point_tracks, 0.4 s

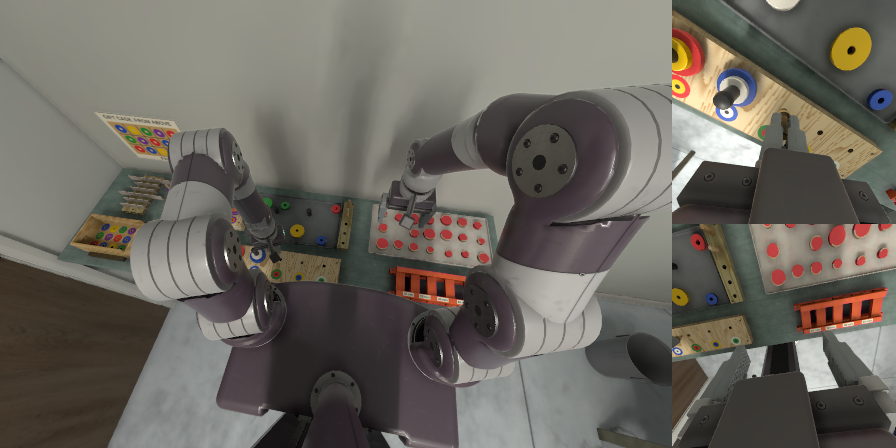R 168 -14 641, 0 48 88, 99 14 -8, 94. L -205 86 840, 0 48 88, 97 -21 12, 9. Base. Camera 876, 0 -48 -88
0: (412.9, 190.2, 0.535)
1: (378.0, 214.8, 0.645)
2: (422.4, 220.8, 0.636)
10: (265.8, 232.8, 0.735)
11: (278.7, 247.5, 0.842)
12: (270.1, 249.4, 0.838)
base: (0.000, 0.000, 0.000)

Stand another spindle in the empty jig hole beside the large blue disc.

0: (412.7, 190.3, 0.535)
1: (378.0, 214.8, 0.645)
2: (422.4, 220.8, 0.636)
10: (267.4, 236.7, 0.738)
11: (278.8, 251.1, 0.845)
12: (272.8, 252.5, 0.843)
